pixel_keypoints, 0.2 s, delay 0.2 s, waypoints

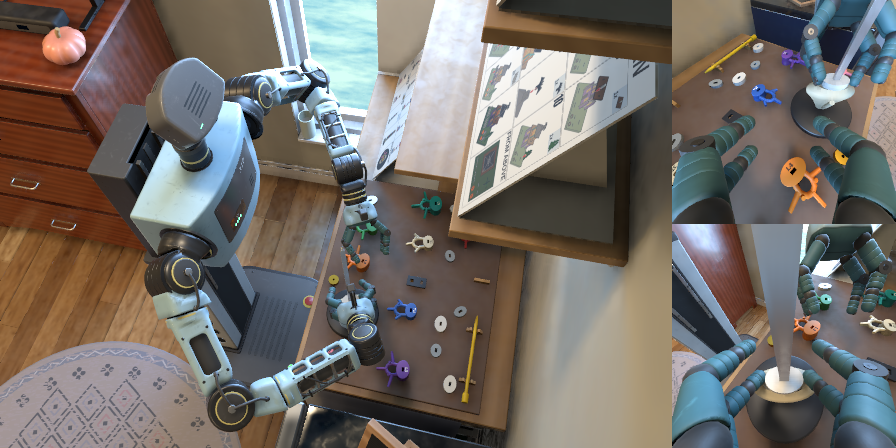R 32 171 1487, -15 -38 91, 97 -25 6, 57, tips 19 -37 131, 19 37 131, -19 29 130, -19 -28 130. L 86 73 1545, 26 95 17, -96 28 -7, 59, tips 19 38 131, 19 -38 131, -19 -38 131, -19 38 131. Base. Camera 2257, -8 -50 -87

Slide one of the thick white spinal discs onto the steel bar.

R521641500496610500529596500t500500500i500500500m500502501r500498500 L521474500517549500549534500t500500500i500500500m500500500r500501500 B500500500
